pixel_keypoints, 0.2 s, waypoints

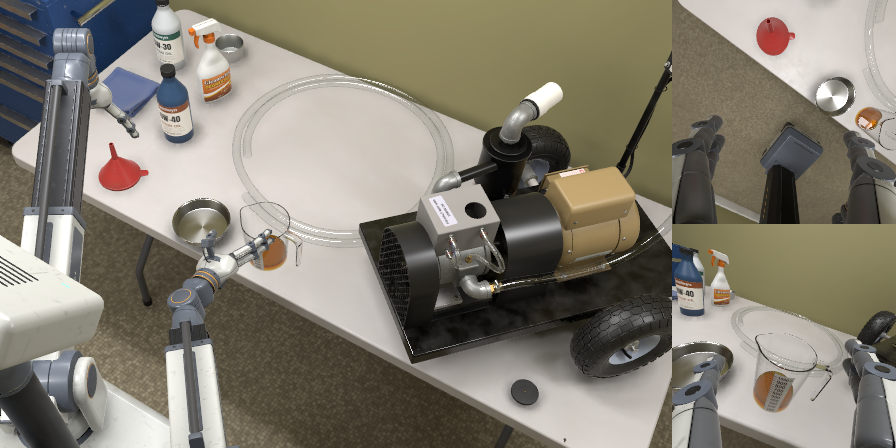R -221 29 1705, 36 -59 72, 91 5 -41, 126, tips 0 -75 146, 12 74 147, -12 74 147. L -530 -205 1665, -3 62 78, 100 -1 5, 126, tips 0 75 145, 12 -74 147, -12 -74 147. Camera 1554, 4 -62 -79

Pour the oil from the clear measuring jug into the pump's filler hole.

R369569515377512512427543512t500500500i500500500m500500500 L253302500
